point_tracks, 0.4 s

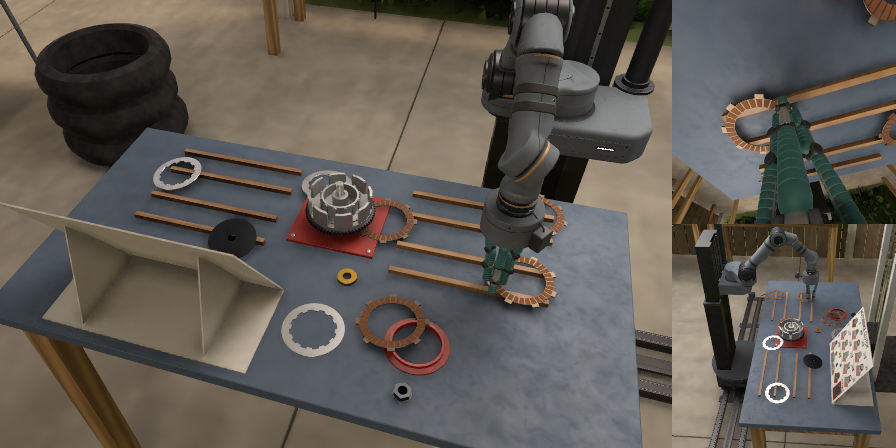R 305 108 1113, 2 71 71, -98 13 -11, 20. Base. Camera 893, -2 -71 -70
0: (505.6, 235.8, 1.028)
1: (503.7, 277.4, 1.115)
2: (483.7, 280.4, 1.111)
base: (0.000, 0.000, 0.000)

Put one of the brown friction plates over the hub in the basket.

0: (504.0, 233.1, 1.025)
1: (499.4, 275.4, 1.112)
2: (485.0, 277.6, 1.108)
